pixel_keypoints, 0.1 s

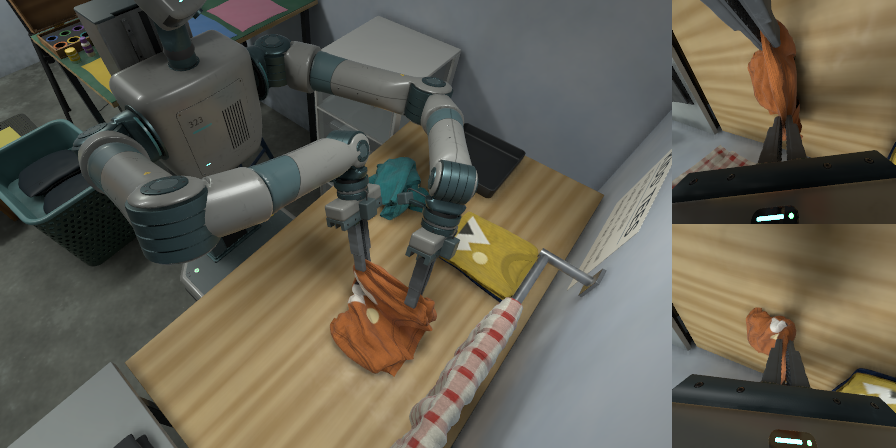R 60 87 806, 15 88 45, 64 -43 63, 8. L 161 156 756, -18 89 42, 58 -24 78, 8. Base. Camera 1608, 0 -57 -82

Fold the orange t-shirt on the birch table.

R529481547529556540537546545 L600531555583600542580606548 B500500500
